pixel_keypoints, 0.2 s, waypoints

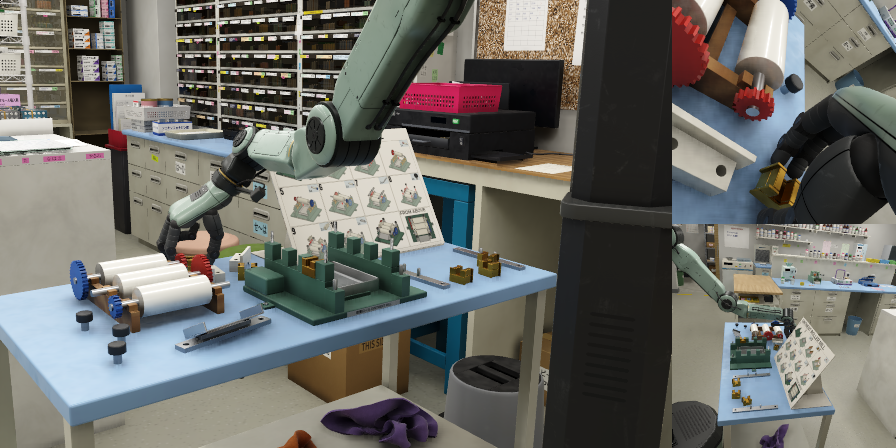R -290 75 1447, -8 91 41, -95 6 -31, 41, tips 20 26 149, 31 86 150, 8 86 150, -13 48 80. Base. Camera 420, 2 -98 -22

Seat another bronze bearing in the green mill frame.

R357473500370552499344555501t500505500i500496500m500495500r500500500 B500500500
